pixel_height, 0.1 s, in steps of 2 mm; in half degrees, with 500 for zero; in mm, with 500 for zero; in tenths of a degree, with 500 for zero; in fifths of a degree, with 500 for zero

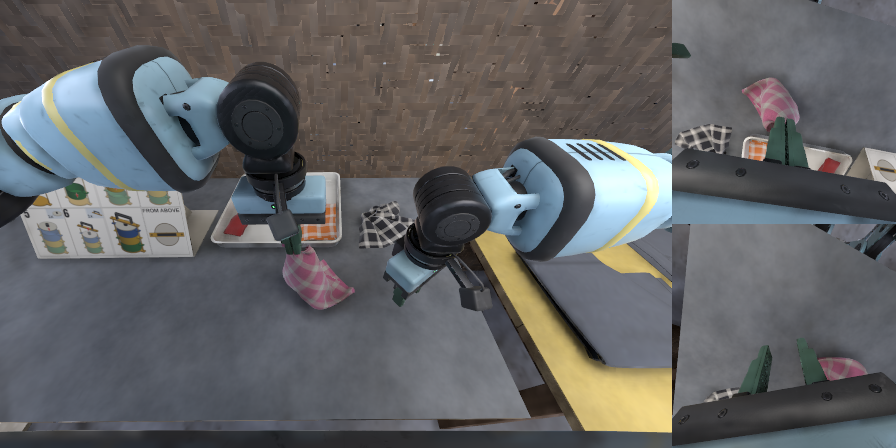R 131 381 197, 0 100 0, -80 0 -60, 34. L -70 287 230, 0 100 0, -100 0 -1, 1. Base. Head 0 46. Camera 1307, 0 72 70, 100 0 0

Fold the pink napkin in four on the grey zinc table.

R400285462500482500500 L287250507500500500499
